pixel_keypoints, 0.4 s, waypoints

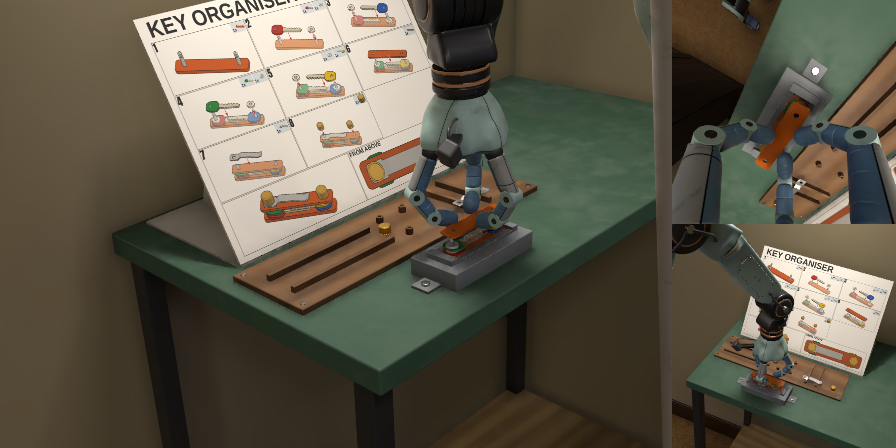R 146 -2 1035, 11 90 42, -69 -23 68, 25, tips 0 -20 133, 17 11 132, -19 12 131. Base. Camera 495, -6 -90 -43

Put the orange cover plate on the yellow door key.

R619352505644510505616499502t500502498i499498499m500499500 B500500500
